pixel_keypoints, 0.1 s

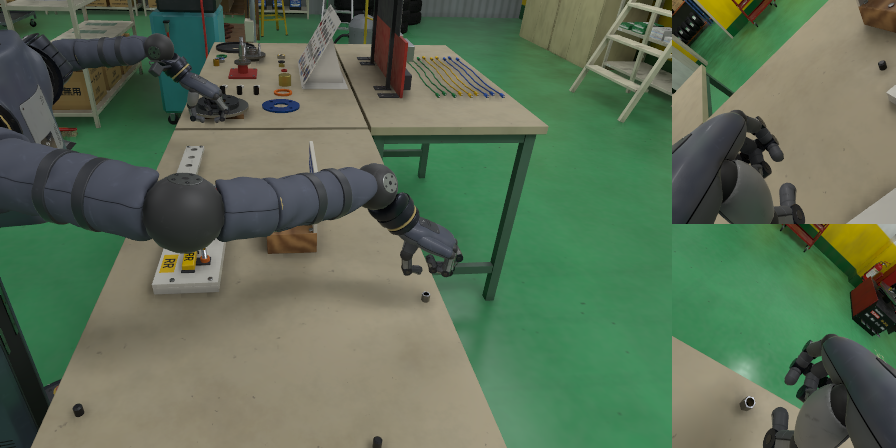R 169 93 911, 2 85 53, 100 -5 3, 14, tips 17 27 106, 17 68 108, 7 44 74, -10 40 66, -21 39 59. L -340 -272 1365, 2 85 53, -100 1 3, 14, tips 17 -27 106, 18 -67 108, 7 -44 74, -10 -40 66, -21 -39 60. Base. Camera 621, 3 -85 -52

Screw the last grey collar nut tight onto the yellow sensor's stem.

R598493502584577502600576502t500500500i500500500m500500500r500500500l500500500 L367283500370349500379349500t500500500i499500500m500500500l500500500 B500500500
